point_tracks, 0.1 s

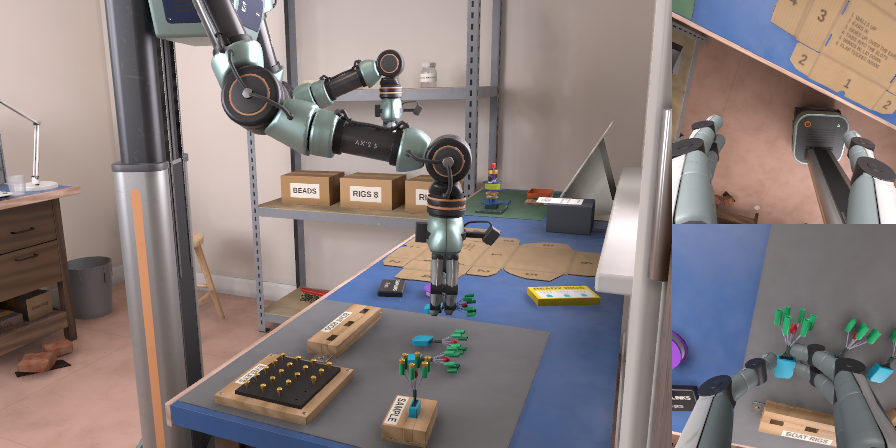R 171 127 980, -1 97 23, -12 23 -97, 13, tips 0 -15 145, 12 13 145, -12 17 146. L 147 -183 1607, 3 98 22, -6 22 -97, 126, tips 0 75 145, 12 -74 147, -12 -74 147. Base. Camera 389, -3 -97 -22
0: (444.0, 229.9, 0.952)
1: (440.0, 298.1, 0.996)
2: (440.9, 305.5, 0.964)
3: (0.000, -0.015, 0.145)
4: (0.012, 0.013, 0.145)
5: (-0.012, 0.017, 0.146)
10: (389.9, 108.1, 1.581)
11: (390.9, 157.2, 1.536)
12: (389.6, 151.1, 1.678)
13: (0.000, 0.075, 0.145)
14: (0.012, -0.074, 0.147)
15: (-0.012, -0.074, 0.147)
base: (0.000, 0.000, 0.000)

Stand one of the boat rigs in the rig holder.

0: (444.3, 213.7, 0.946)
1: (440.3, 284.3, 0.984)
2: (440.9, 288.5, 0.965)
3: (0.000, -0.004, 0.140)
4: (0.012, 0.007, 0.143)
5: (-0.012, 0.006, 0.142)
10: (389.9, 108.1, 1.581)
11: (390.8, 157.2, 1.536)
12: (389.5, 151.1, 1.679)
